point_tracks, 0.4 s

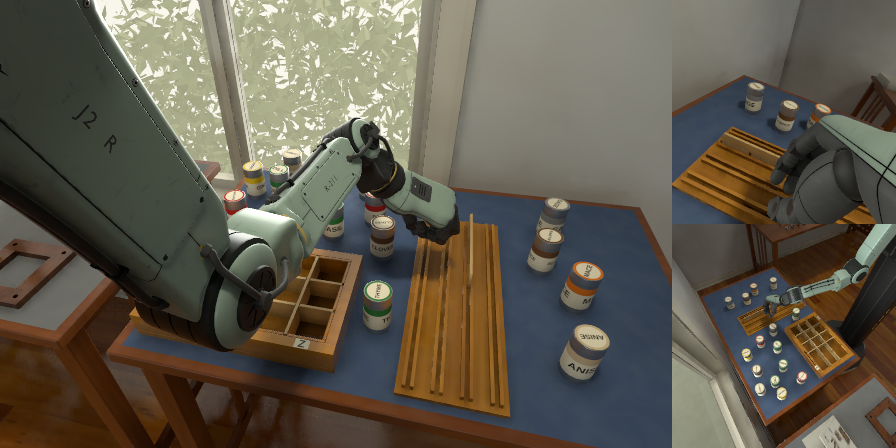R 171 9 824, 11 55 83, 97 12 -21, 14, tips 19 39 149, 31 72 150, 8 72 150, -14 48 79. Base. Camera 622, -3 -79 -61
0: (429.1, 189.3, 0.725)
1: (415.8, 226.9, 0.828)
2: (433.7, 229.1, 0.821)
3: (0.019, 0.039, 0.149)
4: (0.031, 0.072, 0.150)
5: (0.008, 0.072, 0.150)
6: (-0.014, 0.048, 0.079)
base: (0.000, 0.000, 0.000)

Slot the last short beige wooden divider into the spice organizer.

0: (476.9, 187.8, 0.743)
1: (457.9, 223.4, 0.848)
2: (475.6, 225.6, 0.841)
3: (0.019, 0.040, 0.149)
6: (-0.014, 0.048, 0.080)
